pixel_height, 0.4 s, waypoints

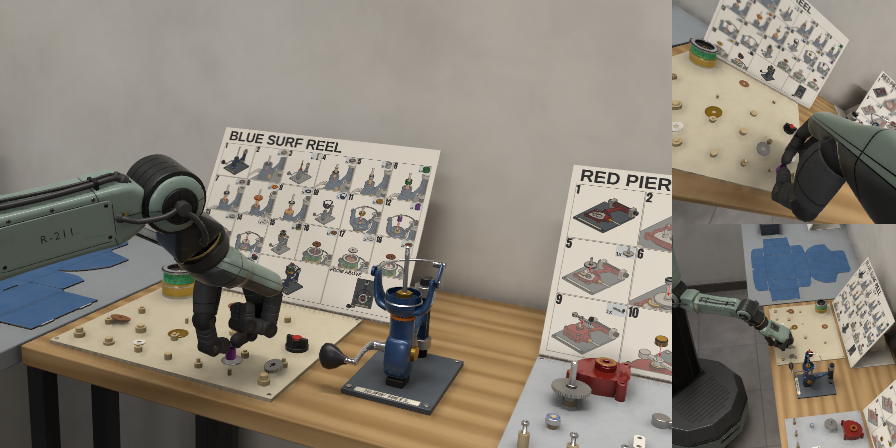R -115 402 876, -2 100 1, 65 0 76, 0, tips 22 42 129, 25 69 131, 8 53 78, -13 50 70. Base. Camera 440, 1 25 97, 100 -5 0

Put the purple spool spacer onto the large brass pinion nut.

R232348042501500500501t501505498i501496498m500500500r500501499 B500500500
